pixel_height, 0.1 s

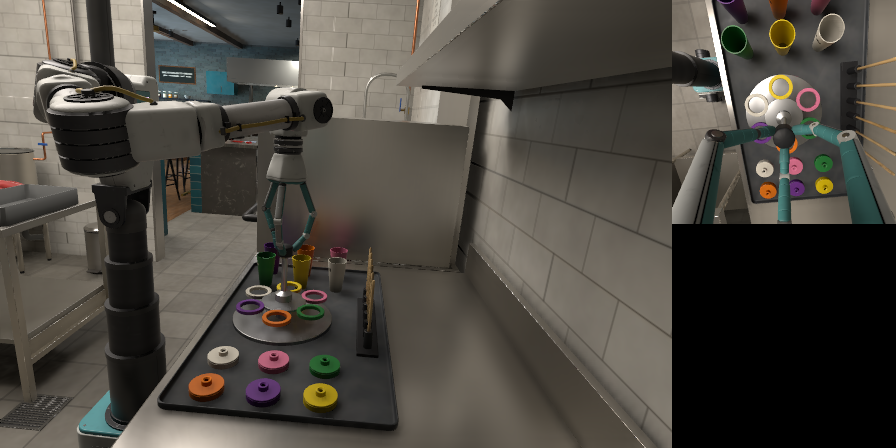R -92 286 828, 0 100 0, 78 0 -63, 28, tips 0 -20 199, 18 9 199, -17 11 199. Base. Camera 462, 2 26 96, 100 -6 0

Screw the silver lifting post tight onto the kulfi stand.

R284246177500569500485t500511497i485493495m514491495
